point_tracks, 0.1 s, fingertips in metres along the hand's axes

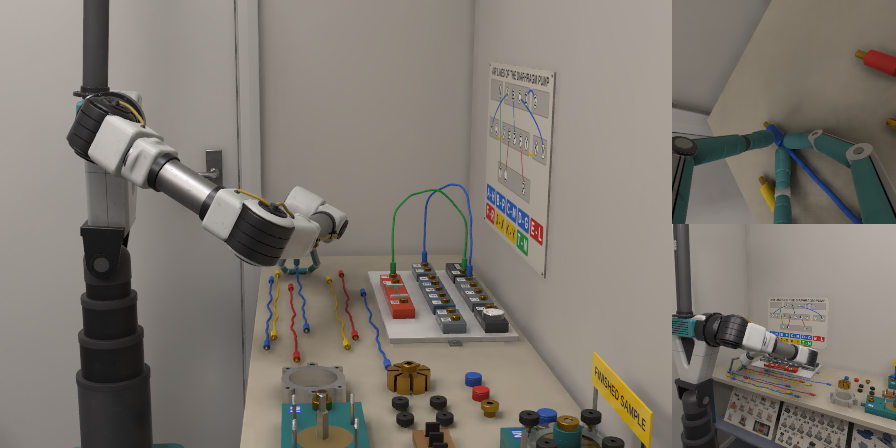R -95 110 2175, -8 50 87, 7 87 -49, 8, tips 0 -18 199, 7 2 202, -6 2 202. Base. Camera 583, 0 -98 -21
0: (298.1, 244.9, 2.071)
1: (295.8, 263.0, 2.182)
2: (296.4, 273.4, 2.168)
3 thumb: (0.000, -0.018, 0.199)
4 index: (0.007, 0.002, 0.202)
5 middle: (-0.006, 0.002, 0.202)
base: (0.000, 0.000, 0.000)

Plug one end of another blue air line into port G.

0: (298.0, 246.4, 2.073)
1: (295.6, 263.6, 2.185)
2: (296.3, 276.4, 2.167)
4 index: (-0.004, 0.011, 0.197)
5 middle: (0.004, 0.012, 0.197)
